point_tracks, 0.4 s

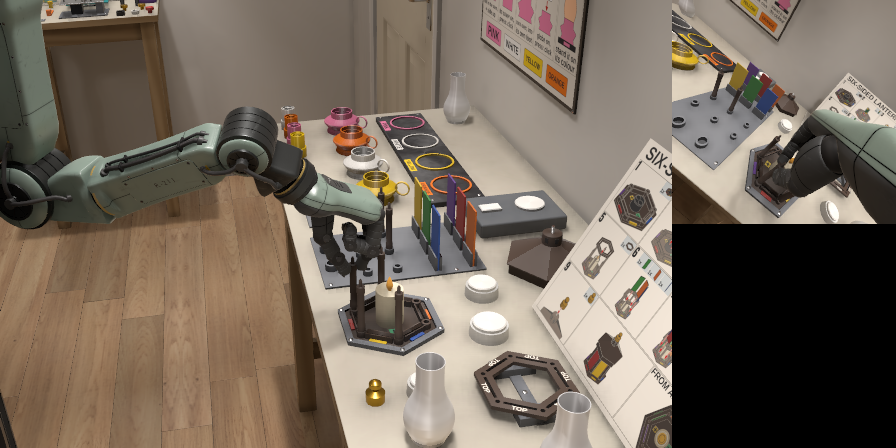R 24 57 1179, 11 86 49, 95 -23 19, 0, tips 19 43 148, 22 69 150, 8 54 76, -13 51 68. Base. Camera 1556, -3 -88 -47
0: (343.3, 189.2, 1.120)
1: (345.2, 263.4, 1.177)
2: (358.2, 260.1, 1.181)
3: (0.019, 0.043, 0.148)
4: (0.022, 0.069, 0.150)
5: (0.008, 0.054, 0.076)
6: (-0.013, 0.051, 0.068)
base: (0.000, 0.000, 0.000)

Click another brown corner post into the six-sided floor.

0: (343.3, 191.6, 1.122)
1: (345.2, 265.6, 1.179)
2: (358.2, 262.3, 1.183)
3: (0.019, 0.042, 0.148)
4: (0.022, 0.070, 0.150)
